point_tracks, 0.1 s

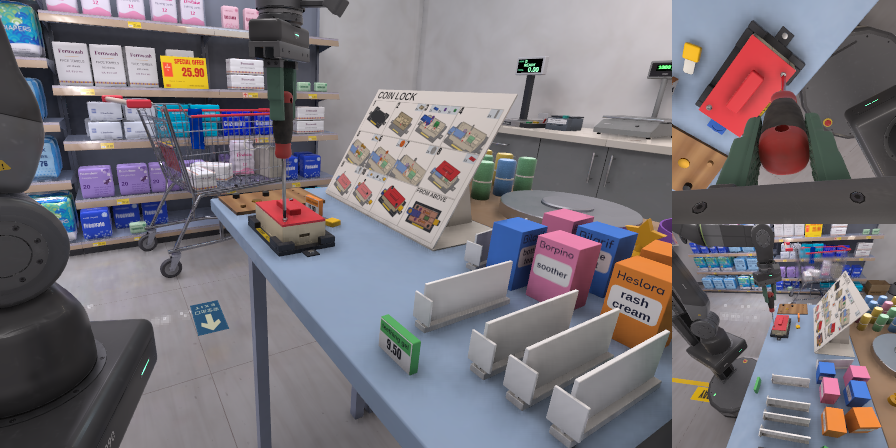R -82 -173 598, -2 95 33, -30 31 -90, 31. Base. Camera 266, 3 -94 -33
0: (279.9, 24.1, 0.559)
1: (288.8, 109.9, 0.621)
2: (274.8, 111.4, 0.575)
base: (0.000, 0.000, 0.000)

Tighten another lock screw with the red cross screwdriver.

0: (280.2, 28.0, 0.561)
1: (285.9, 113.8, 0.608)
2: (278.6, 114.3, 0.591)
